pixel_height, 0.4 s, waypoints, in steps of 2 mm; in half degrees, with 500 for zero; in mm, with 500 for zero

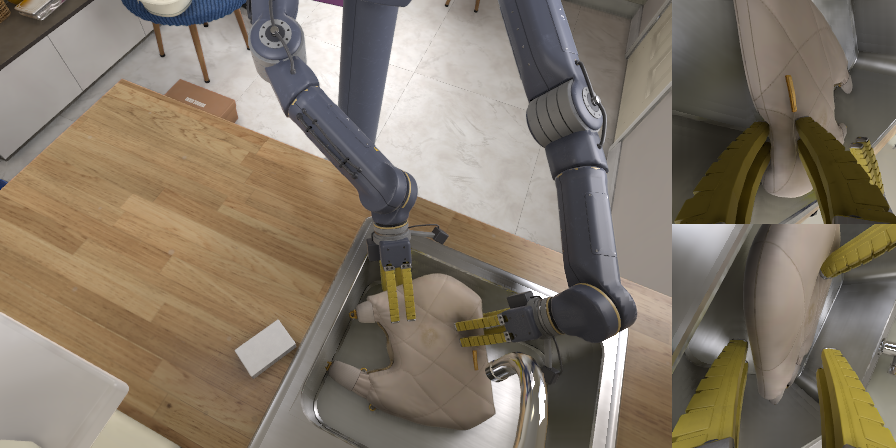R 151 790 273, 16 77 -62, 1 -63 -78, 86. L 290 802 222, -58 81 7, -77 -51 -38, 29. Camera 1656, 3 87 50, 100 -3 0

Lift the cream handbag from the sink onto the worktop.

R402316426492498493499 L468330428499500500492
